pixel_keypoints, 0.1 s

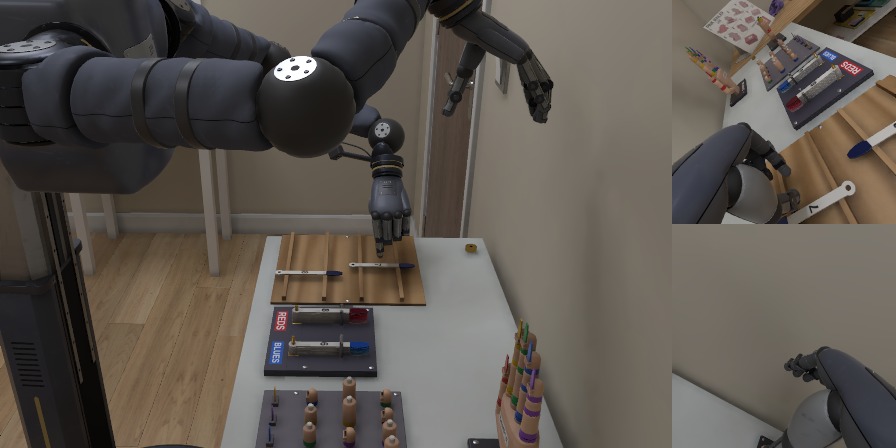R 212 -155 918, 0 89 45, 100 3 -5, 96, tips 15 -12 123, 21 106 124, 4 106 125, -13 107 122, -28 104 102. L 85 46 1321, 0 93 37, 0 -37 93, 7, tips 15 -31 124, 16 -62 125, 6 -44 74, -9 -40 66, -21 -39 60. Camera 699, 0 -89 -45

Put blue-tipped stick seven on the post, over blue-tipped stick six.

R665191500612326500698329500 L547451518545533515546539520t500500500i500500499m500500499r500500500l500500499
